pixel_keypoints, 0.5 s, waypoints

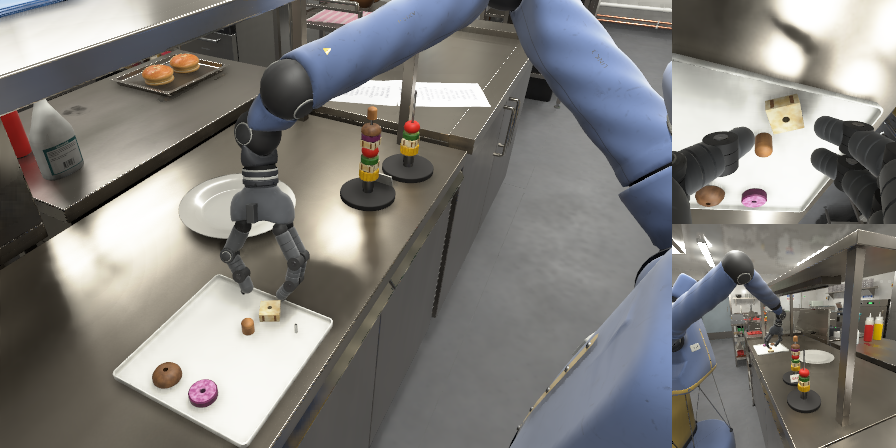R -123 106 890, 1 97 24, 97 5 -25, 50, tips 0 -37 177, 15 35 178, -15 35 178. Base. Camera 1552, 1 -81 -59

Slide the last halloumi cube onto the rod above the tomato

R427522508411616509451621509t500499500i500500500m500500500 B500500500
